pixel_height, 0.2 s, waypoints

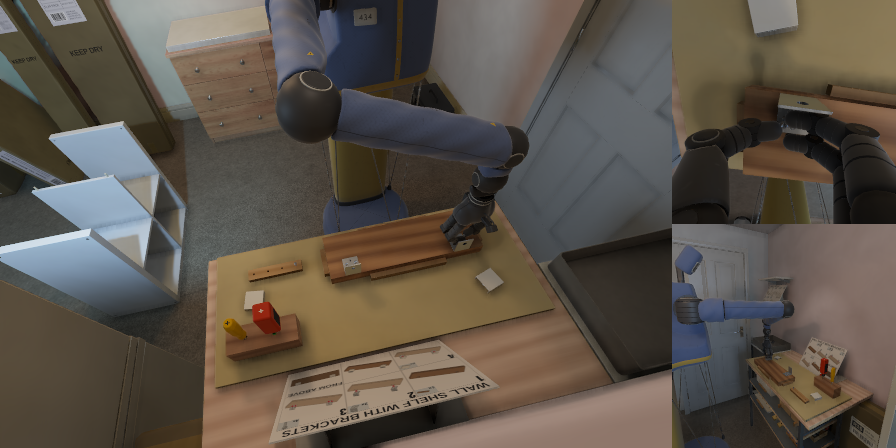R 329 841 517, 1 100 0, -96 1 -28, 1, tips 0 -14 158, 15 10 160, -15 10 159. Camera 914, -6 82 57, 100 7 0

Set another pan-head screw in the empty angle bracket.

R460235069500500500499t500500499i500499499m500501500
